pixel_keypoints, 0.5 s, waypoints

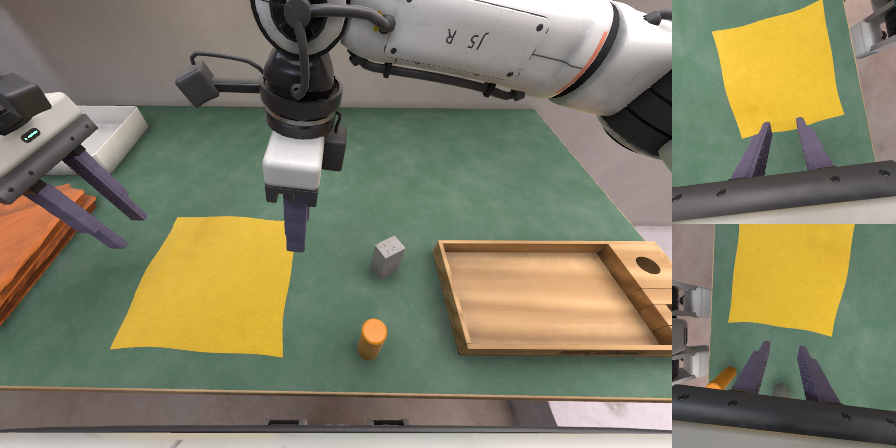R -53 5 383, -12 62 78, 4 -78 63, 44. L -309 4 395, 15 62 77, -13 79 -60, 40. Base. Head 0 52. Camera 439, 0 -62 -78

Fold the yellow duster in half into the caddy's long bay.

R425470652427568629434521609 L247478684299572649317526639 B500500500
